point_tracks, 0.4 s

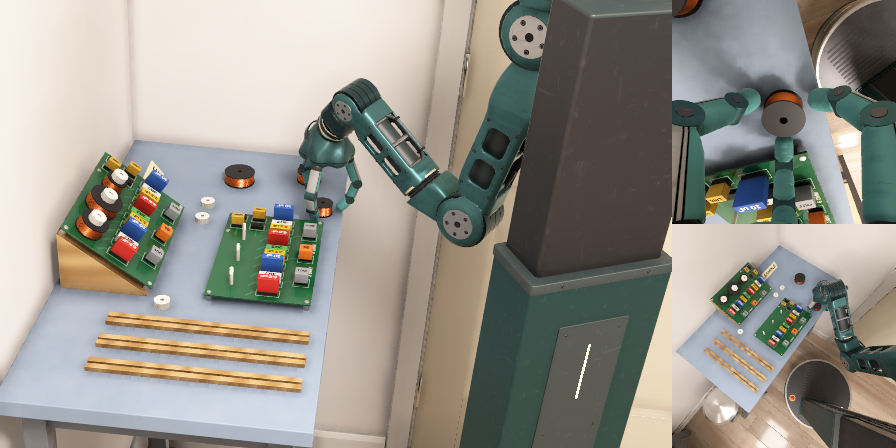R -24 -39 1846, -7 85 52, 58 46 -67, 48, tips 0 -32 153, 28 16 152, -28 16 152. Base. Camera 949, 7 -85 -52
0: (326.7, 143.5, 1.784)
1: (311.7, 193.8, 1.869)
2: (332.9, 210.2, 1.823)
3: (0.000, -0.032, 0.153)
4: (0.028, 0.016, 0.152)
5: (-0.028, 0.016, 0.152)
base: (0.000, 0.000, 0.000)

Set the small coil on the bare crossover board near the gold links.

0: (326.8, 143.4, 1.783)
1: (314.2, 195.6, 1.863)
2: (330.4, 208.1, 1.828)
3: (0.000, -0.023, 0.151)
4: (0.018, 0.010, 0.149)
5: (-0.018, 0.010, 0.149)
